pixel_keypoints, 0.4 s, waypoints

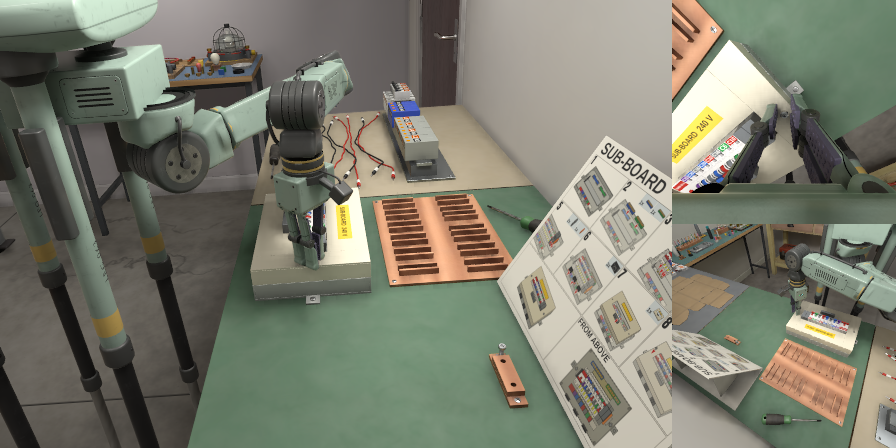R -39 47 873, 6 88 47, -64 40 -66, 16. Base. Camera 527, -6 -88 -47

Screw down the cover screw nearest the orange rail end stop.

R470439506473530509479546501 B500500500
